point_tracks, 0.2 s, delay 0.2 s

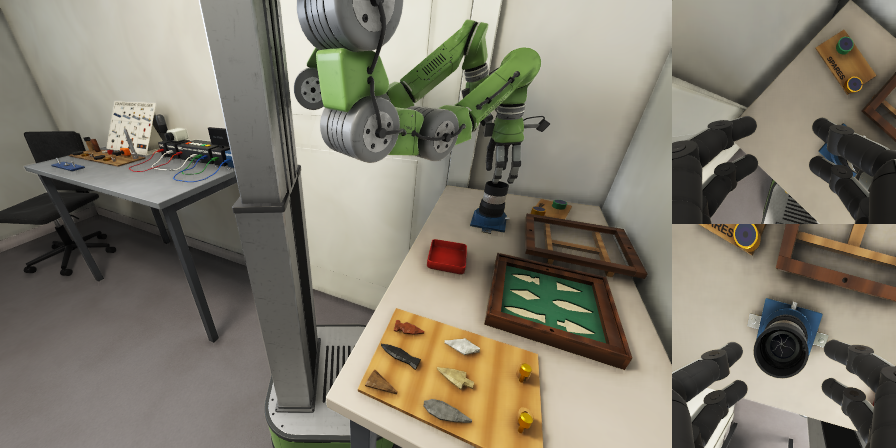R 451 -143 830, 13 83 54, -21 55 -81, 67, tips 18 -41 147, 18 41 147, -18 41 147, -18 -41 147. L 460 -302 932, 40 76 52, 22 47 -86, 45, tips 18 31 147, 18 -31 146, -18 -31 146, -18 31 146. Base. Camera 459, -4 -87 -49
0: (506.5, 127.2, 0.766)
1: (495.3, 164.7, 0.865)
2: (502.5, 177.7, 0.795)
3: (0.018, -0.041, 0.147)
4: (0.018, 0.041, 0.147)
5: (-0.018, 0.041, 0.147)
6: (-0.018, -0.041, 0.147)
10: (477.7, 86.8, 0.870)
11: (490.9, 127.2, 0.904)
12: (477.3, 123.2, 0.960)
13: (0.018, 0.031, 0.147)
14: (0.018, -0.031, 0.146)
15: (-0.018, -0.031, 0.146)
16: (-0.018, 0.031, 0.146)
base: (0.000, 0.000, 0.000)

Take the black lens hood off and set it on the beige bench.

0: (507.0, 138.2, 0.792)
1: (493.2, 175.6, 0.888)
2: (500.6, 187.0, 0.815)
3: (0.018, -0.042, 0.147)
10: (477.7, 86.8, 0.871)
11: (490.9, 127.3, 0.905)
12: (477.3, 123.2, 0.961)
14: (0.018, -0.031, 0.147)
15: (-0.018, -0.031, 0.147)
16: (-0.018, 0.031, 0.147)
